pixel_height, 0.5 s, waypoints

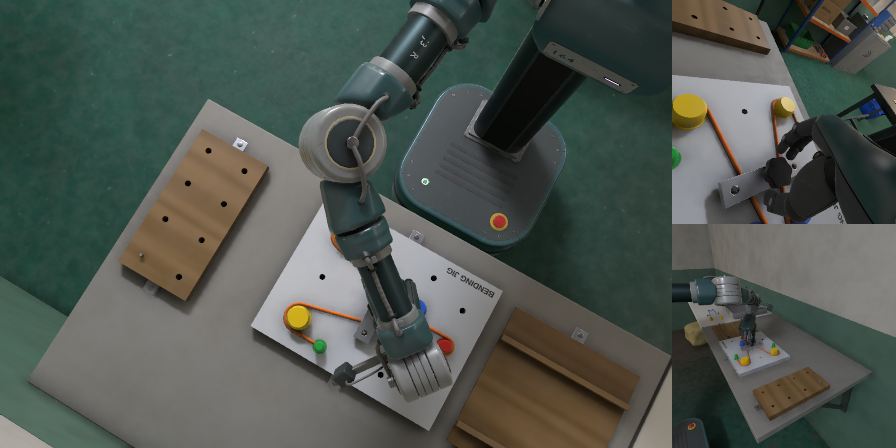R 68 1115 67, 0 100 0, -26 0 97, 45, tips 15 17 124, 23 77 125, 6 77 125, -10 40 66, -21 39 59. Base. Camera 1184, 0 98 18, 100 0 0

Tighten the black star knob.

R378306069500500500486t500507500i500493500m500491500r500500499l500500500 B500500500
